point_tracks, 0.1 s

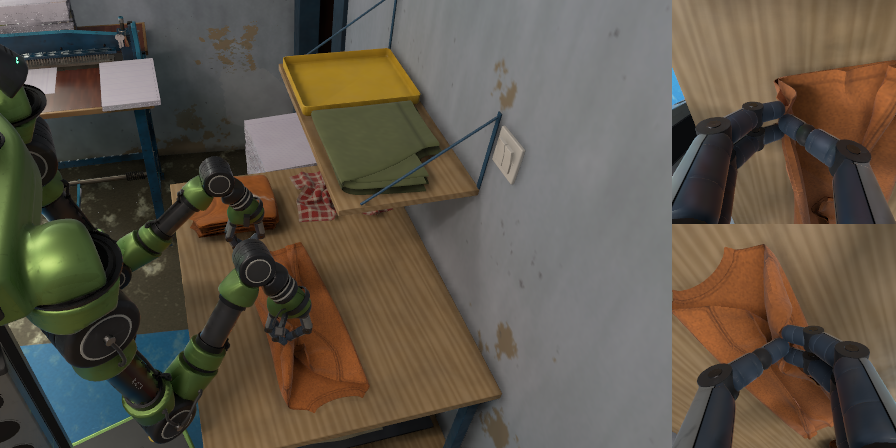R -104 243 1295, -8 72 69, -99 -12 2, 0, tips 0 -4 141, 12 7 145, -12 5 144. L -238 54 1550, -14 74 66, 98 -1 21, 0, tips 0 4 141, 12 -8 144, -12 -6 144. Base. Camera 2057, 6 -72 -70
0: (288.3, 300.2, 1.212)
1: (291.5, 335.6, 1.295)
2: (282.4, 334.4, 1.295)
3: (0.000, -0.004, 0.141)
4: (0.012, 0.007, 0.145)
5: (-0.012, 0.005, 0.144)
10: (244.9, 209.0, 1.471)
11: (247.1, 243.7, 1.552)
12: (239.3, 243.9, 1.548)
13: (0.000, 0.004, 0.141)
14: (0.012, -0.008, 0.144)
15: (-0.012, -0.006, 0.144)
base: (0.000, 0.000, 0.000)

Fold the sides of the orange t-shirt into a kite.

0: (302.2, 300.1, 1.225)
1: (302.8, 335.2, 1.308)
2: (293.7, 333.8, 1.308)
3: (0.000, 0.012, 0.132)
4: (0.012, -0.008, 0.138)
5: (-0.012, -0.008, 0.138)
10: (251.1, 209.2, 1.479)
11: (252.0, 243.9, 1.560)
12: (244.3, 243.9, 1.555)
13: (0.000, -0.011, 0.132)
14: (0.012, 0.007, 0.137)
15: (-0.012, 0.006, 0.138)
